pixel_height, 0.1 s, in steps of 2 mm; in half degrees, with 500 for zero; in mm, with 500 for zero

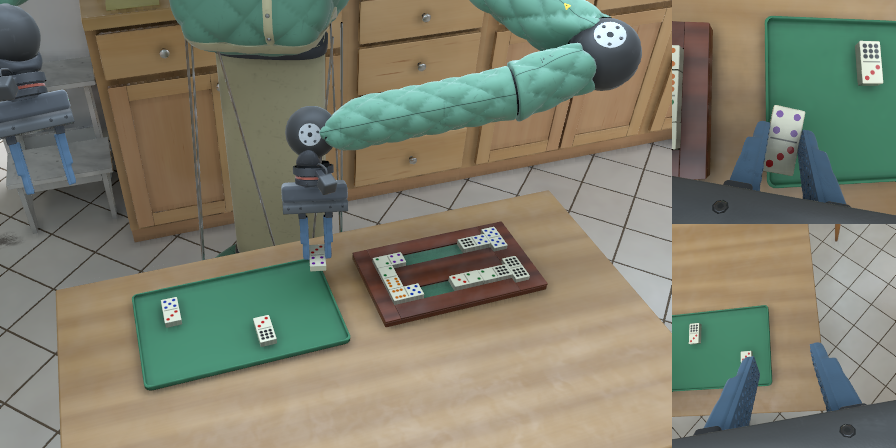R -408 645 837, 23 84 -50, -91 0 -42, 47. L -27 872 936, 5 88 -47, -100 1 -8, 27. Camera 1809, 0 65 76, 100 -1 0

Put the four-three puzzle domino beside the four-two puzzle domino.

R049180582500500500500 L332243473500524499492
